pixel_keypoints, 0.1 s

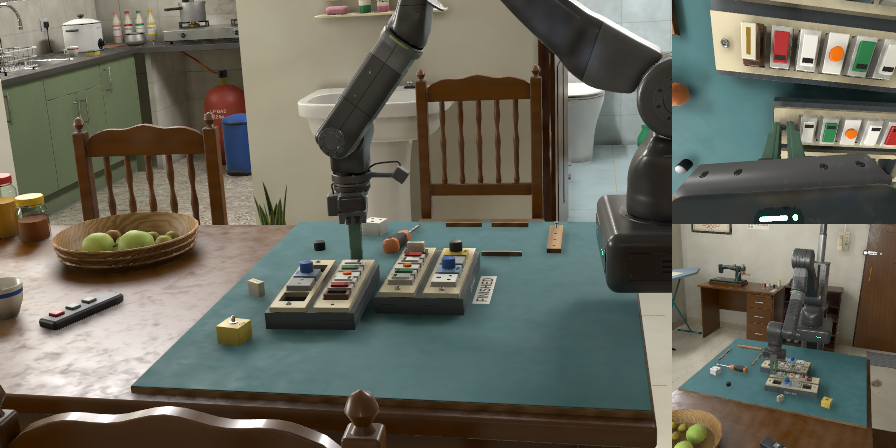R 37 55 1732, 7 96 26, -6 27 -96, 7. Base. Camera 573, -7 -96 -26

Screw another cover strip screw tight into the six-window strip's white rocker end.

R515447500520539504519550496 B500500500
